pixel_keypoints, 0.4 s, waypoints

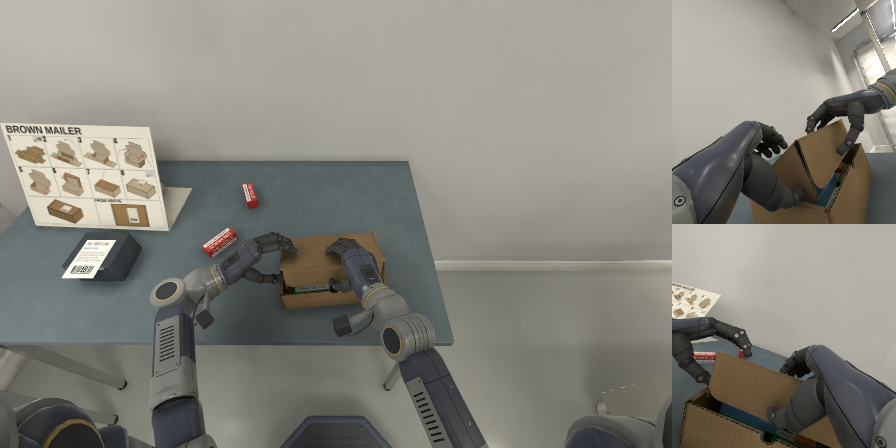R -8 98 655, -50 12 85, -7 -99 10, 51, tips 16 15 124, 21 79 125, 4 83 125, -12 92 122, -27 83 109. L -117 91 668, 79 17 59, -36 91 23, 58, tips 15 -10 124, 21 -83 126, 4 -83 125, -13 -84 122, -27 -86 109. Base. Head 0 50. Camera 691, 0 -64 -77

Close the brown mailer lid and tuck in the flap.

R523572486497600484495557494t500500500i500500500m500500500r500500500l500500500 L375535438424564453434530468t500488500i500512499m500511500r500511500l500510500 B500500500
